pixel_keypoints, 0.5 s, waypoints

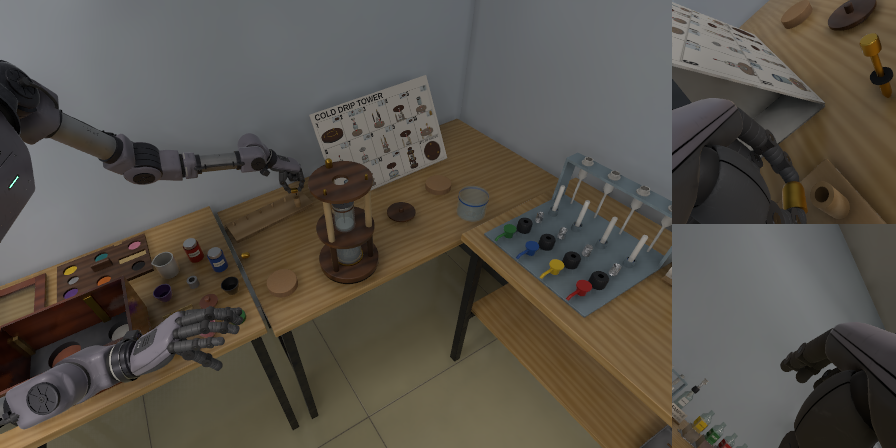R -188 198 672, 91 26 32, 38 -83 -42, 96, tips 15 -12 123, 26 105 124, 5 106 125, -16 106 122, -40 102 103. L -146 -124 1387, 9 72 69, -91 35 -24, 8, tips 14 -30 124, 22 -63 125, 5 -44 64, -12 -41 57, -27 -38 53. Base. Camera 925, -10 -72 -69

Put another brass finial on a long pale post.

R314654499380708500398636499 L445397449449444451453440453t502490497i499510497m500499499r500498499l500500499 B500500500
